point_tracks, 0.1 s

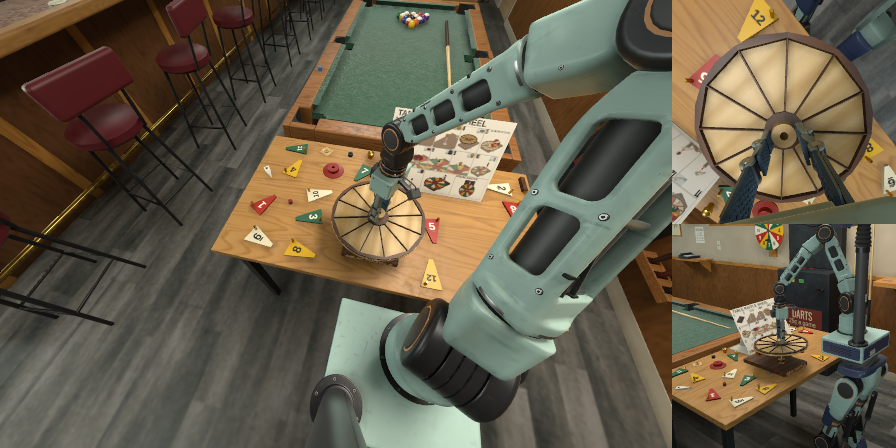R 137 -41 703, -1 52 86, -65 65 -40, 39. Base. Camera 750, 0 -52 -86
0: (386.3, 184.5, 0.600)
1: (383.9, 204.1, 0.715)
2: (373.1, 215.9, 0.691)
base: (0.000, 0.000, 0.000)

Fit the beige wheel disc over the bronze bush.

0: (386.5, 185.0, 0.602)
1: (383.0, 205.8, 0.714)
2: (374.5, 215.0, 0.696)
